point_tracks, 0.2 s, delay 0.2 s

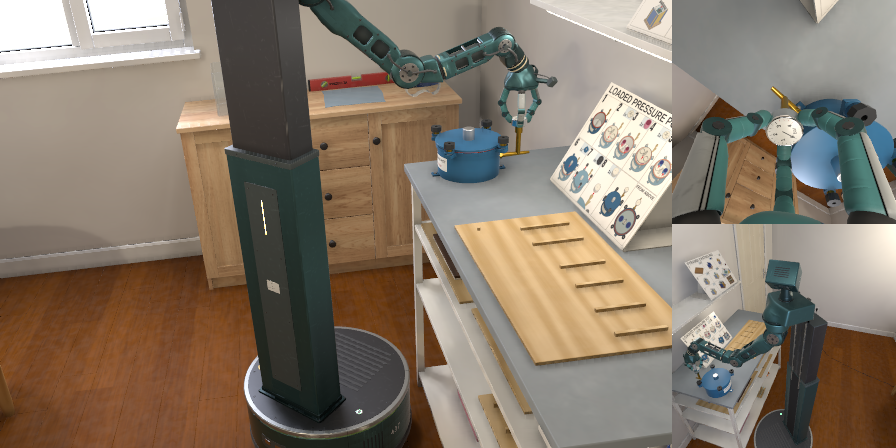R 527 -300 1945, 8 89 45, -94 22 -27, 37, tips 0 -26 152, 24 14 152, -23 13 151. Base. Camera 782, -8 -89 -45
0: (520.2, 77.2, 1.891)
1: (527.0, 116.7, 1.953)
2: (509.9, 120.2, 1.938)
3: (0.000, -0.026, 0.152)
4: (0.024, 0.014, 0.152)
5: (-0.023, 0.013, 0.151)
base: (0.000, 0.000, 0.000)

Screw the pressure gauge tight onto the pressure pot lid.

0: (520.2, 77.7, 1.891)
1: (527.6, 117.1, 1.953)
2: (508.8, 120.7, 1.937)
3: (0.000, -0.029, 0.152)
4: (0.026, 0.015, 0.152)
5: (-0.025, 0.014, 0.151)
